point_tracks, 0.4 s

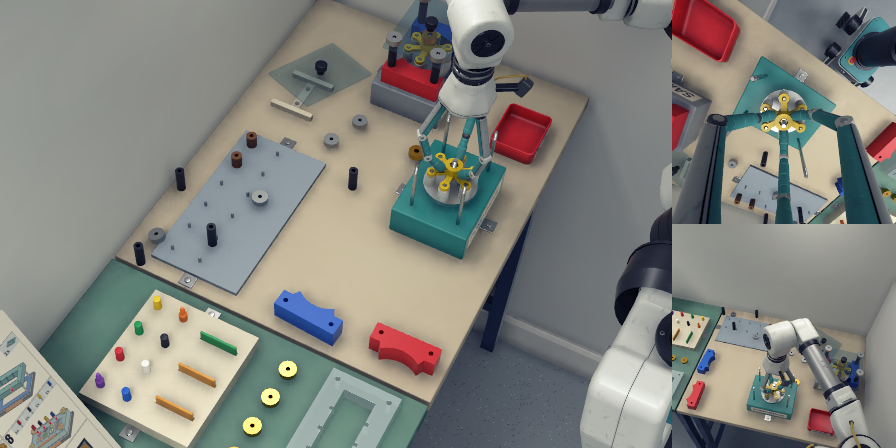R 186 -93 1757, -4 61 79, -43 70 -57, 25, tips 0 -19 198, 15 9 199, -17 10 199. Base. Camera 1439, 4 -60 -80
0: (463.7, 111.2, 1.662)
1: (459.0, 154.2, 1.770)
2: (448.3, 173.7, 1.744)
3: (0.000, -0.019, 0.198)
4: (0.015, 0.009, 0.199)
5: (-0.017, 0.010, 0.199)
base: (0.000, 0.000, 0.000)

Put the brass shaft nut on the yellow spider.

0: (463.7, 111.3, 1.662)
1: (459.9, 152.6, 1.772)
2: (447.3, 175.7, 1.742)
3: (0.000, -0.023, 0.198)
4: (0.019, 0.011, 0.199)
5: (-0.021, 0.012, 0.199)
